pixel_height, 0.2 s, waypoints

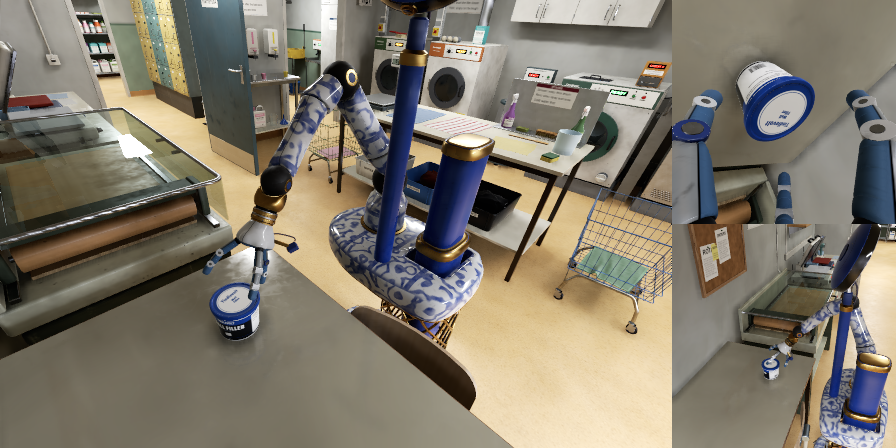R -204 538 560, -30 81 -49, -42 -58 -70, 142, tips 0 -82 147, 71 42 146, -71 41 146. Camera 669, 2 55 84, 100 -4 0

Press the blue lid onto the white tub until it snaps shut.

R230276164500500500499t500499500i500500500m500500500
